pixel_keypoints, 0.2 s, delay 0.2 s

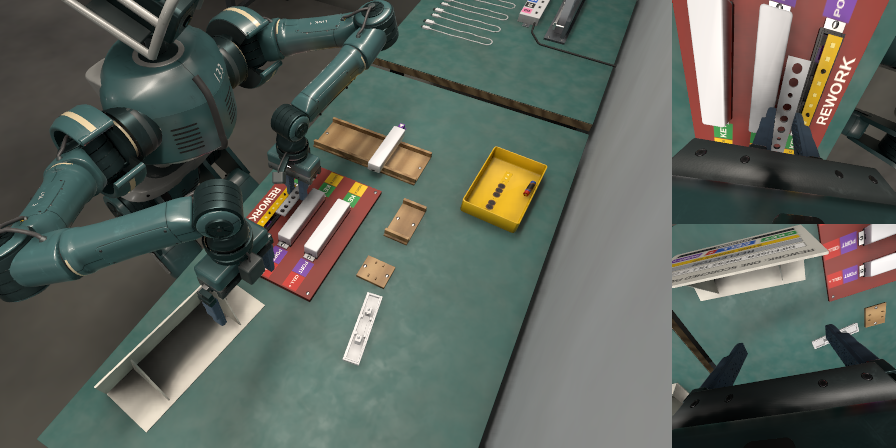R -149 107 787, 1 61 79, 56 -66 50, 110. L -92 -77 1138, 0 61 79, -87 -39 30, 24. Base. Camera 1682, -1 -61 -79

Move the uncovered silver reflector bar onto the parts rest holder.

R395534500 L463383503460435502472443504
